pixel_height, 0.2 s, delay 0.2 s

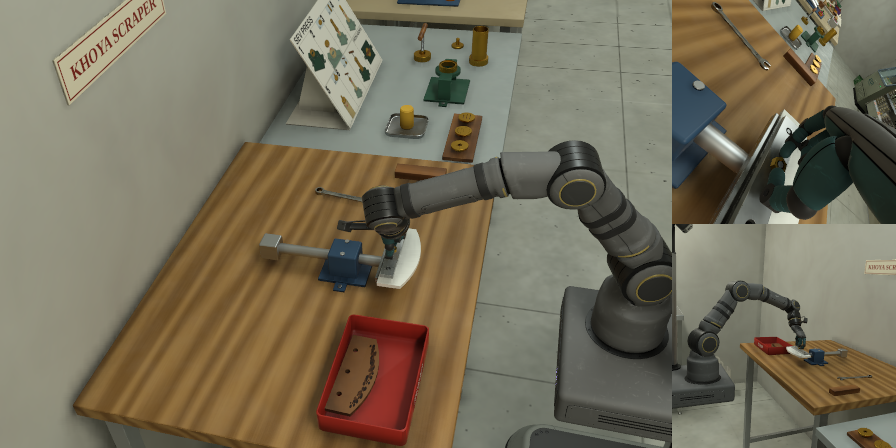R 56 949 1063, 0 100 0, 34 0 94, 8, tips 14 24 90, 16 51 92, 6 37 53. Base. Camera 1023, -4 63 77, 100 6 0

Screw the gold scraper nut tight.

R393249075500381500503t500499501i499505500m500499508 B500500500
